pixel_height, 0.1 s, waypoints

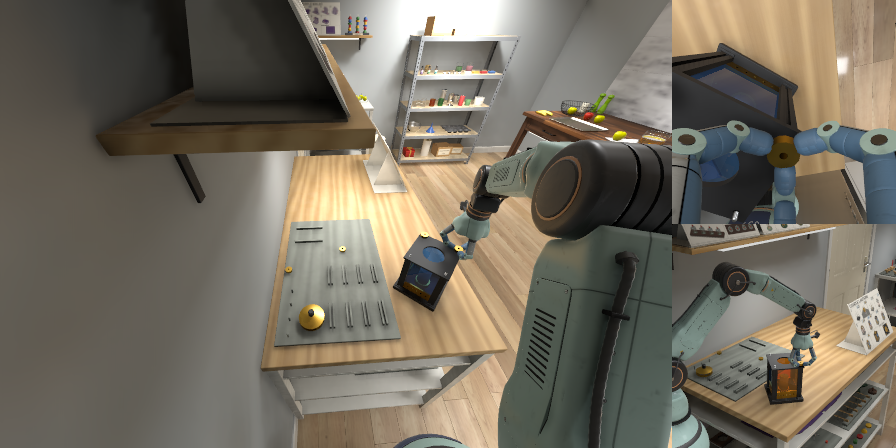R 387 536 478, 0 100 -1, 78 0 -63, 20, tips 0 -19 131, 15 9 132, -15 10 131. Base. Head -5 41. Camera 712, 0 66 75, 100 0 0

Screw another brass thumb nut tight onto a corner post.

R456250176500560500486t500506497i491494495m509493494 B500500500 E502500
